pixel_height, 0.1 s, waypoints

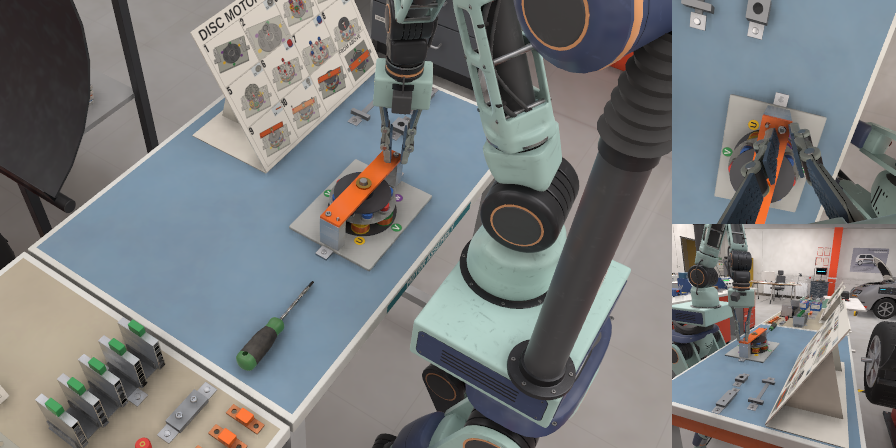R 120 942 1023, 0 100 0, 100 0 -9, 18. Base. Camera 1039, 1 75 67, 100 -1 0

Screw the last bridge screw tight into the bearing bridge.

R396150096500499501500 B500500500
